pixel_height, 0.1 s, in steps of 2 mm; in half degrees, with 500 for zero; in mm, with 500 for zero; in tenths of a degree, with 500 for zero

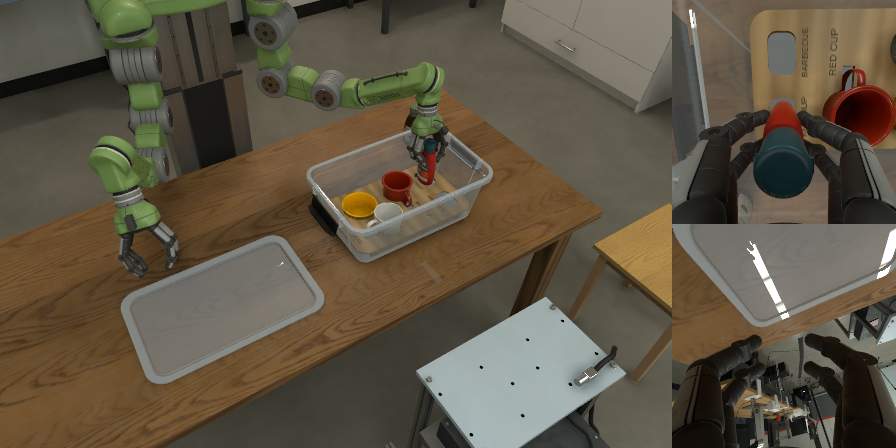R -407 948 781, 25 87 -43, 97 -18 19, 47, tips 19 -32 146, 18 31 147, -18 31 147, -18 -31 147. L 276 1068 1298, 9 98 -18, -89 0 -46, 27, tips 19 21 146, 18 -23 146, -18 -23 146, -18 22 146. Base. Camera 1939, 0 72 69, 100 0 0

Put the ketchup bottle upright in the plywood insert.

R155264495500500500499t500500500i500500500m500500501r500500500 L426162426500500500485t499484494i501524491m501524491r501479492 B500500500
